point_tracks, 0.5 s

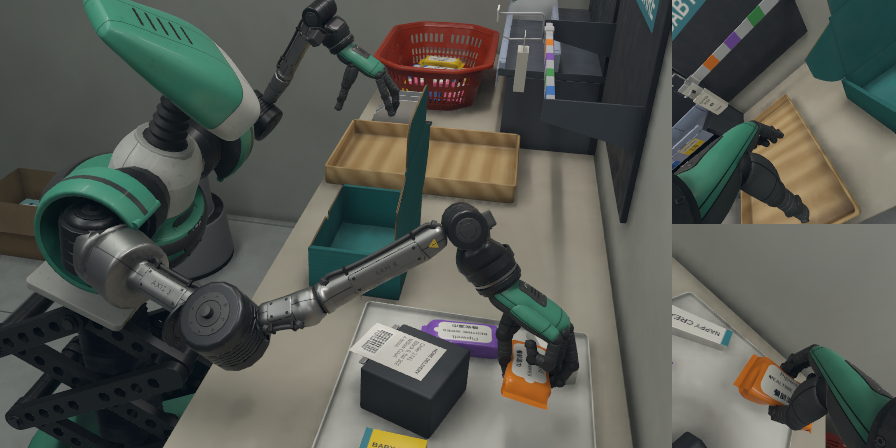R 253 193 943, -4 94 34, 96 13 -24, 34, tips 15 19 125, 24 67 126, 6 67 126, -10 40 65, -22 40 59. L 64 -252 1582, 0 87 50, -97 -12 21, 96, tips 15 12 123, 21 -106 124, 4 -106 125, -13 -107 122, -28 -104 102. Base. Camera 1521, 0 -87 -50
0: (543.4, 288.1, 0.902)
1: (509.5, 369.0, 0.949)
2: (552.2, 376.3, 0.936)
3: (0.015, 0.019, 0.125)
4: (0.024, 0.067, 0.126)
5: (0.006, 0.067, 0.126)
6: (-0.010, 0.040, 0.065)
7: (-0.022, 0.040, 0.059)
10: (365.5, 52.3, 1.522)
11: (338.3, 104.5, 1.594)
12: (390.7, 109.1, 1.570)
13: (0.015, 0.012, 0.123)
14: (0.021, -0.106, 0.124)
15: (0.004, -0.106, 0.125)
16: (-0.013, -0.107, 0.122)
17: (-0.028, -0.104, 0.102)
base: (0.000, 0.000, 0.000)

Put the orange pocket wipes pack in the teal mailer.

0: (465.4, 221.4, 0.920)
1: (441.1, 304.6, 0.966)
2: (470.4, 309.2, 0.957)
3: (0.015, 0.025, 0.124)
4: (0.024, 0.065, 0.125)
5: (0.006, 0.064, 0.125)
7: (-0.021, 0.040, 0.059)
10: (365.5, 52.4, 1.522)
11: (338.4, 104.6, 1.594)
12: (390.8, 109.2, 1.570)
